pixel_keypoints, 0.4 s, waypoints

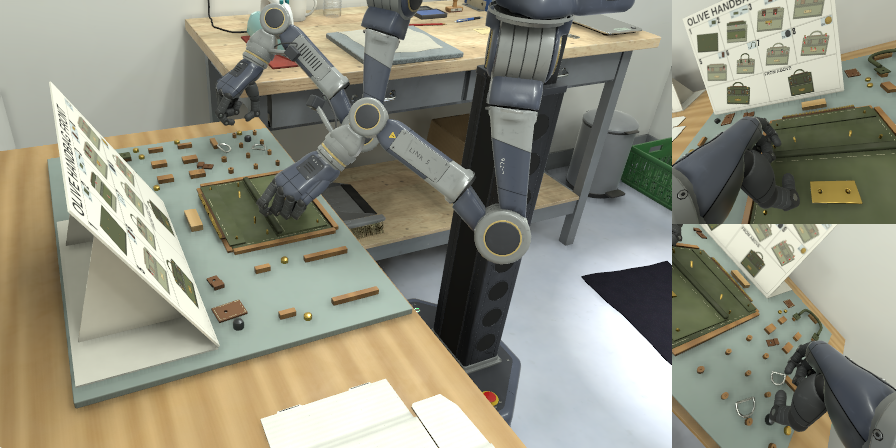R -217 -224 1359, -4 84 55, -77 32 -55, 15, tips 17 26 107, 18 68 108, 6 44 74, -10 40 67, -21 39 60. L -102 -24 1122, -33 66 68, 71 -29 64, 28, tips 16 -17 107, 16 -76 107, 6 -43 74, -10 -41 65, -22 -39 59. Base. Camera 640, 4 -84 -55

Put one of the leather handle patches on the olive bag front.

R401272500411347501396353499t500500500i501499500m500500500r500500499l500500500 L447437442437515434429533427t500500500i500500500m500500500r500500501l500499500 B500500500
